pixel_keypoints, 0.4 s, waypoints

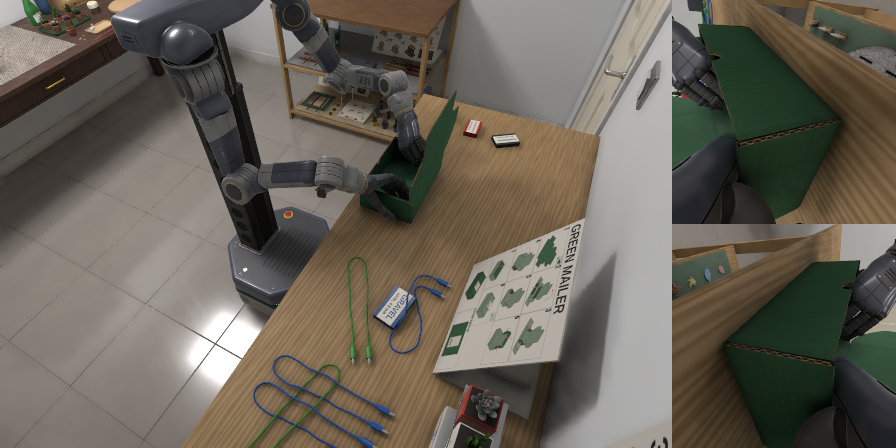R 163 -40 1083, 64 73 24, 48 -63 61, 42, tips 15 18 124, 21 75 125, 4 75 125, -12 76 122, -27 77 110. L 271 -206 1209, 75 56 36, 39 -81 44, 42, tips 15 -19 124, 21 -75 125, 4 -76 125, -12 -76 122, -28 -78 109. Base. Camera 848, -5 -63 -77

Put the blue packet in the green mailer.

R521381390537450429550429410t500500500i500500500m500500500r500499500l500500500 L564293437584337462582354441t500499500i500499500m500500500r500500500l500499500 B500500500
